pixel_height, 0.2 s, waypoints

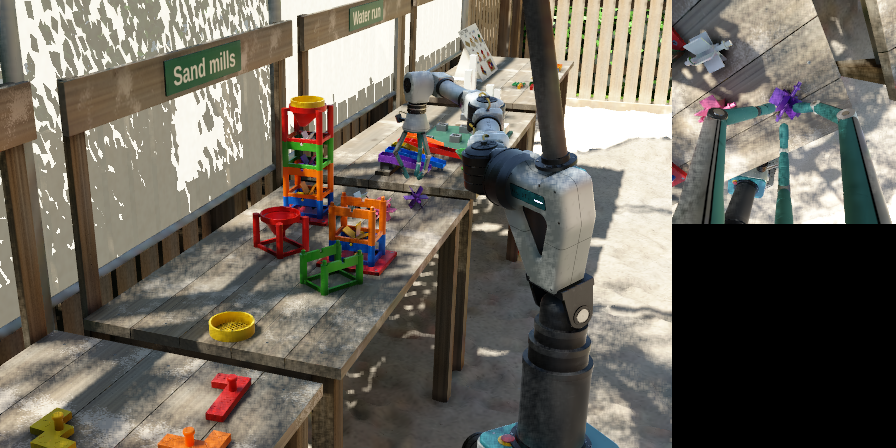R 250 794 2647, -1 100 -1, 99 1 14, 31, tips 0 -22 200, 19 11 199, -19 11 199. Base. Camera 903, 0 34 94, 100 0 0

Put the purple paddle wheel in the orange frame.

R412177100500500500499t500500500i500499500m500500500 B500500500
